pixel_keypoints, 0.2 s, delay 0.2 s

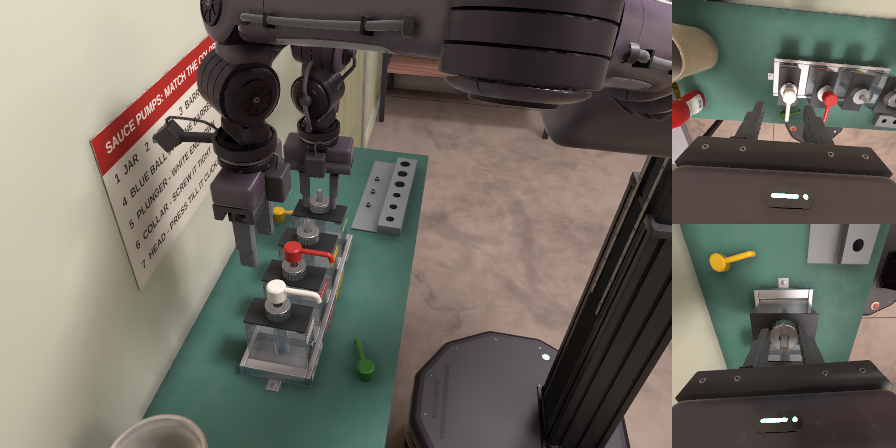R -29 -43 947, -1 77 63, 99 9 -11, 36. L -99 21 671, 0 77 64, 22 -62 75, 51. Base. Camera 1434, 0 -77 -63

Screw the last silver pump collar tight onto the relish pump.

R481376500475453514491475486 L411404501 B500500500
